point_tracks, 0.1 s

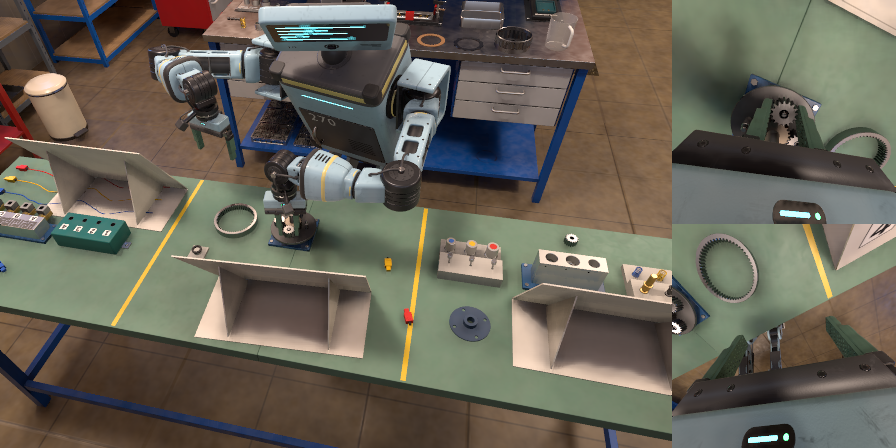R -355 -220 1445, 3 70 72, -88 -32 35, 110. L -133 18 1373, 3 79 61, -100 0 5, 34. Base. Camera 1055, -3 -69 -72
0: (206.5, 114.3, 1.359)
1: (233.0, 154.8, 1.422)
2: (198.4, 143.1, 1.468)
10: (283.9, 194.4, 1.299)
11: (278.5, 229.4, 1.374)
12: (297.4, 229.4, 1.371)
base: (0.000, 0.000, 0.000)

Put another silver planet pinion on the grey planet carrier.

0: (206.5, 114.2, 1.359)
1: (233.1, 154.8, 1.422)
2: (198.4, 143.1, 1.468)
10: (284.1, 196.0, 1.304)
11: (284.6, 230.9, 1.378)
12: (291.7, 230.9, 1.377)
